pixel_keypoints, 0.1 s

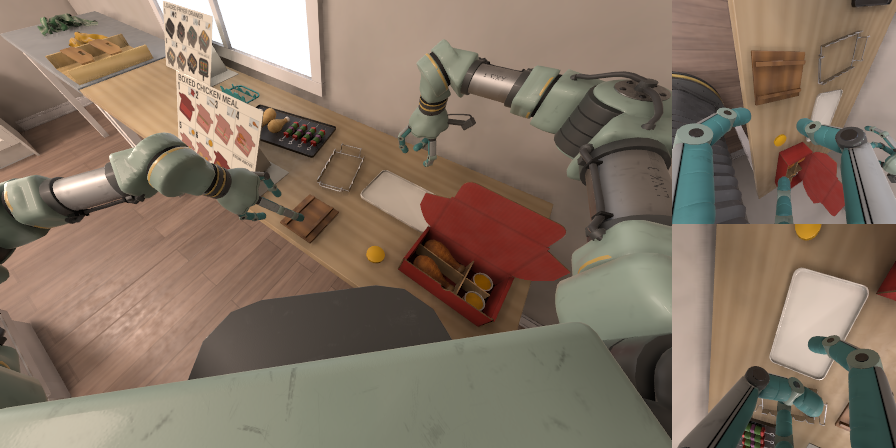R 249 -210 675, 18 41 89, -77 63 -13, 60, tips 0 29 102, 34 20 147, -40 23 147. L -146 -50 565, 45 17 88, 0 -98 19, 88, tips 0 25 147, 44 -25 147, -70 -41 146. Base. Head -8 56. Camera 631, 0 -56 -83

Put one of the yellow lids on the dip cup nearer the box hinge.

R600347504602383504581410502t500500500i500500500m501500500 L398446500440434501438503499t500500500i501501500m500500500 B500500500 E501500
